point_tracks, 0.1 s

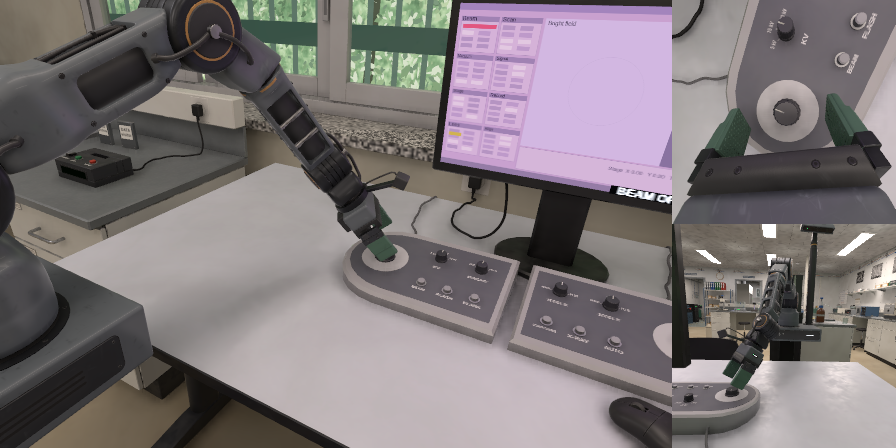R 95 25 889, 60 68 43, -1 54 -84, 94. Camera 505, 2 -89 -45
0: (347.5, 192.8, 0.838)
1: (380.5, 220.2, 0.937)
2: (385.0, 252.3, 0.841)

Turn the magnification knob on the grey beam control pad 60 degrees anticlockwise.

0: (340.4, 175.5, 0.819)
1: (374.9, 205.4, 0.918)
2: (378.8, 236.5, 0.822)
